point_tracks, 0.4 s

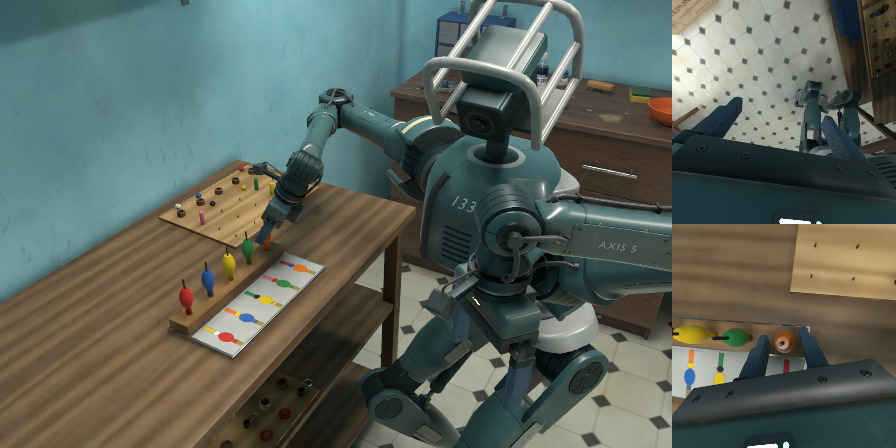R -164 21 1380, -47 67 57, 25 -52 82, 42. L 183 173 739, 1 85 53, -33 -50 80, 110. Base. Camera 822, -2 -85 -53
0: (285.6, 195.5, 1.312)
1: (258.9, 239.2, 1.355)
2: (268.2, 225.0, 1.406)
10: (495.8, 285.9, 0.676)
11: (457.4, 329.4, 0.792)
12: (513.3, 401.8, 0.687)
base: (0.000, 0.000, 0.000)

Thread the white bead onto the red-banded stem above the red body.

0: (290.3, 187.4, 1.298)
1: (263.2, 231.8, 1.341)
2: (272.5, 217.7, 1.392)
